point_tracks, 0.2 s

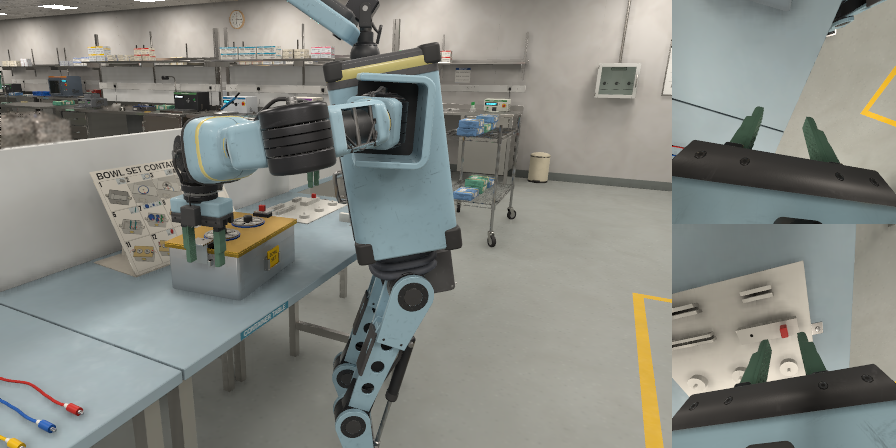R -94 -168 2080, -1 96 29, 46 -25 85, 38. L -257 66 983, 0 96 29, 93 11 -35, 56. Base. Camera 510, 1 -96 -28
0: (312.2, 154.0, 2.045)
1: (309.0, 184.0, 2.055)
2: (315.9, 181.5, 2.104)
10: (200.1, 197.4, 0.949)
11: (221.0, 259.2, 0.970)
12: (188.7, 254.1, 0.996)
base: (0.000, 0.000, 0.000)

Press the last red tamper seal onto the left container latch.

0: (312.1, 159.6, 2.051)
1: (308.8, 189.5, 2.061)
2: (315.8, 186.9, 2.110)
10: (200.0, 197.5, 0.949)
11: (220.9, 259.2, 0.970)
12: (188.6, 254.2, 0.997)
